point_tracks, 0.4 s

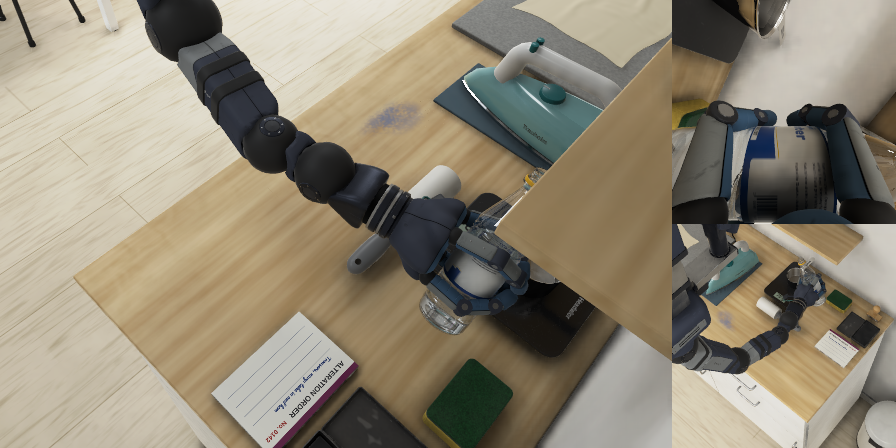R 199 71 608, 85 52 -12, 4 -28 -96, 20, tips 0 -22 140, 17 -2 139, -1 13 139, -12 -1 138. Base. Camera 1597, 5 -55 -83
0: (421.2, 230.8, 0.622)
1: (508.8, 290.2, 0.627)
2: (521.4, 284.1, 0.589)
3: (0.000, -0.022, 0.140)
4: (0.017, -0.002, 0.139)
5: (-0.001, 0.013, 0.139)
6: (-0.012, -0.001, 0.138)
base: (0.000, 0.000, 0.000)

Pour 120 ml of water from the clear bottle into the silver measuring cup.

0: (442.9, 246.4, 0.613)
1: (526.4, 312.0, 0.618)
2: (538.9, 305.7, 0.596)
3: (-0.001, -0.010, 0.133)
4: (0.009, 0.001, 0.136)
5: (0.006, 0.007, 0.137)
6: (-0.003, -0.009, 0.134)
